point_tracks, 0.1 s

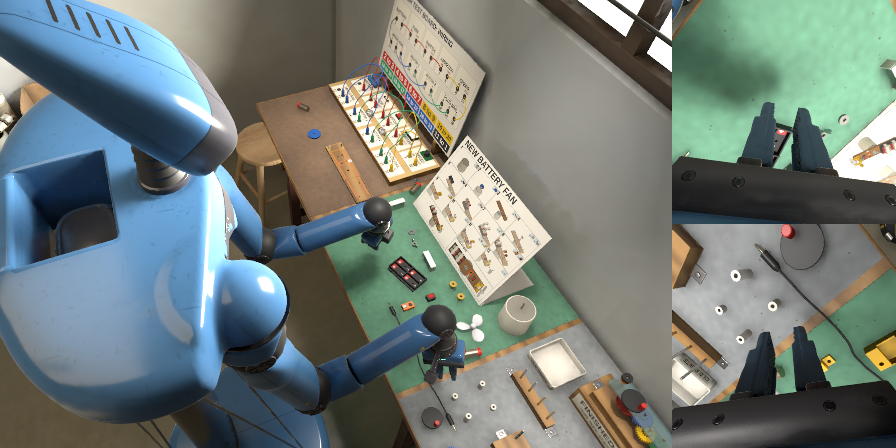R 277 370 1267, 23 70 68, -94 -2 34, 21. L 120 52 1508, 6 37 93, 53 -80 28, 21. Base. Camera 1339, 0 -61 -80
0: (442.0, 345.9, 1.185)
1: (454.7, 372.6, 1.260)
2: (437.9, 370.6, 1.274)
10: (376.1, 225.8, 1.396)
11: (379.2, 235.0, 1.513)
12: (372.1, 246.2, 1.502)
base: (0.000, 0.000, 0.000)

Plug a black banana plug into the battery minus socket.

0: (441.7, 345.6, 1.185)
1: (454.4, 372.4, 1.260)
2: (437.6, 370.4, 1.274)
10: (375.8, 225.6, 1.397)
11: (378.9, 234.8, 1.514)
12: (371.9, 246.1, 1.502)
base: (-0.002, -0.038, 0.000)
